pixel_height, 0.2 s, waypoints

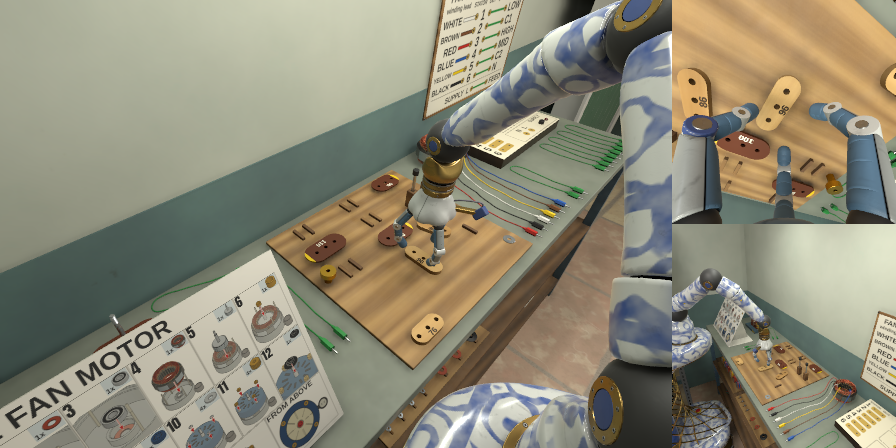R 189 568 584, -2 100 0, -74 -1 -68, 66, tips 0 -41 147, 35 20 147, -35 21 147. Base. Camera 632, 0 65 76, 100 0 0

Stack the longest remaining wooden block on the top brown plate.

R422246061500500500501t500500500i500500500m500500500 B500500500
